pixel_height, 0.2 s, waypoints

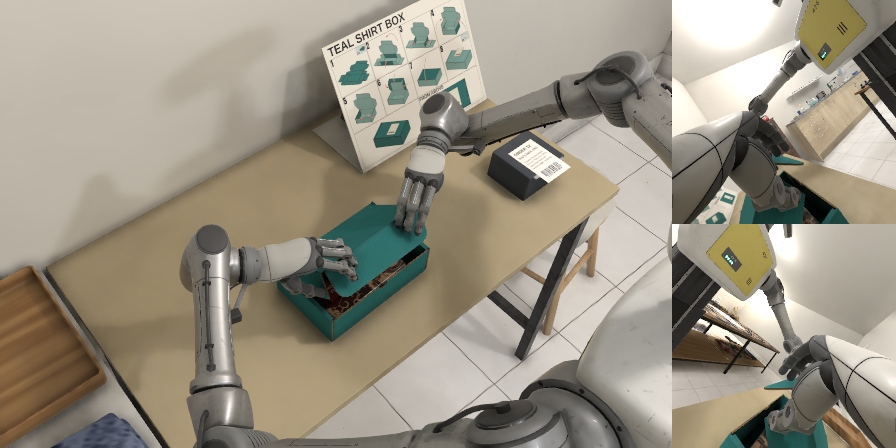R 161 995 833, -22 77 -60, -26 -64 -72, 55, tips 13 15 134, 25 87 136, 6 86 135, -12 90 131. L 5 995 695, 62 77 14, -75 64 -17, 55, tips 13 -15 134, 25 -86 136, 6 -87 135, -11 -90 132. Base. Camera 1148, 1 77 64, 100 -1 0

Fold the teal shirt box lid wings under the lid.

R417222153500500500499t500502499m500500500r500493500 L333282153500500500499t500499500m500501500r499506500 B500500500
